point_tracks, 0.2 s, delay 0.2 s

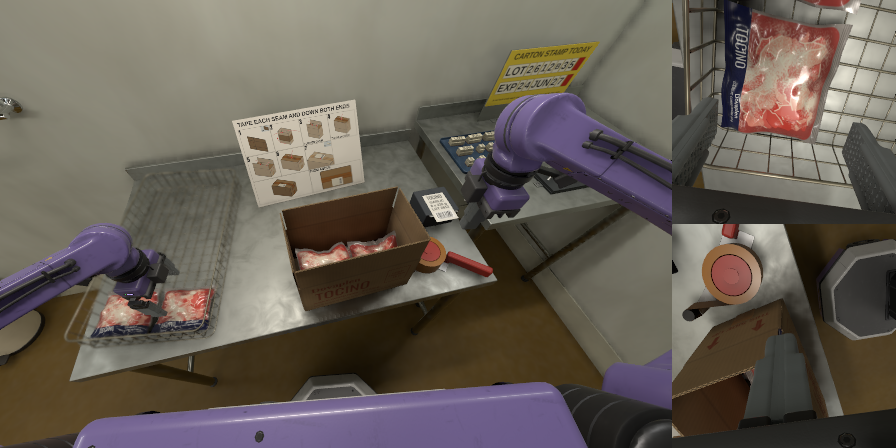R 263 -4 504, 0 59 81, 7 81 -59, 0. L -417 165 626, 0 59 81, -8 -81 58, 94. Base. Head -4 54. Camera 733, 0 -59 -81
0: (500.6, 176.2, 0.407)
1: (466.9, 217.1, 0.510)
2: (470.7, 225.2, 0.498)
10: (133.2, 268.6, 0.528)
11: (171.3, 269.0, 0.659)
12: (156.8, 313.9, 0.592)
base: (0.000, 0.000, 0.000)
head: (-0.069, 0.944)

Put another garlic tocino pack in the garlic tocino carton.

0: (500.8, 176.2, 0.407)
1: (467.0, 217.1, 0.510)
2: (470.9, 225.2, 0.498)
10: (146.3, 279.5, 0.561)
11: (180.2, 277.8, 0.691)
12: (167.4, 321.3, 0.625)
